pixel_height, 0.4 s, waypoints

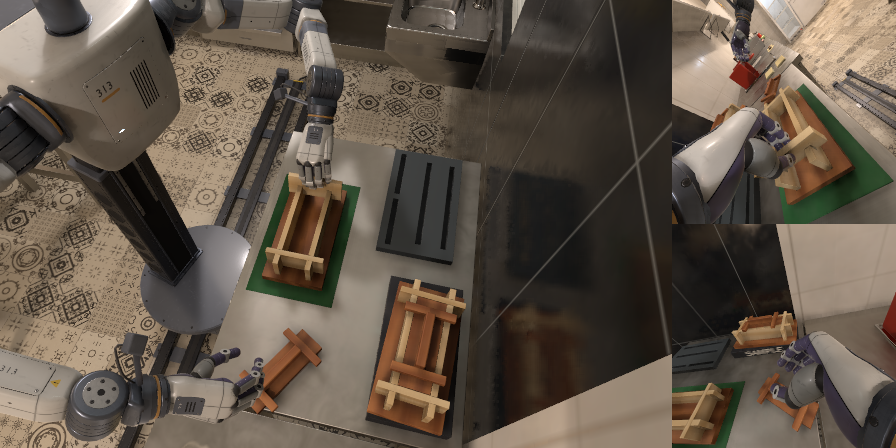R -145 751 198, 37 64 67, 88 0 -48, 27, tips 15 25 124, 21 68 125, 4 68 125, -12 68 121, -28 70 109. L -52 852 650, 5 98 -20, 27 18 95, 7, tips 16 -35 124, 21 -57 125, 4 -57 125, -12 -56 122, -27 -54 109. Base. Camera 945, 1 85 53, 100 -1 0

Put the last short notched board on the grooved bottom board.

R244360194500500500501t500500500i500500500m500500500l500500500 L311180087509500499493t500484494i499511496m500504498r500501499l500499500 B500500500
